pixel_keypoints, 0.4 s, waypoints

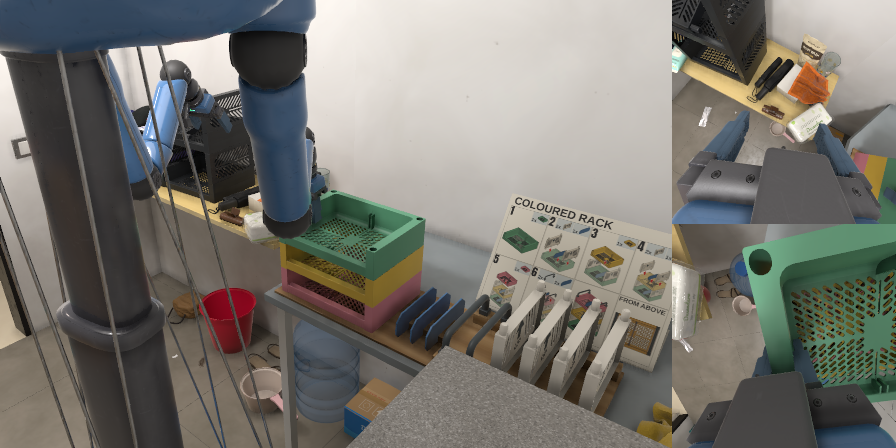R -66 -24 1461, 11 82 56, 78 28 -57, 27. L -363 -291 1596, 23 42 88, 94 15 -31, 94. Base. Camera 1624, 0 -89 -45

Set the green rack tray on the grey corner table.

R475409493478466488484469499 L358314500
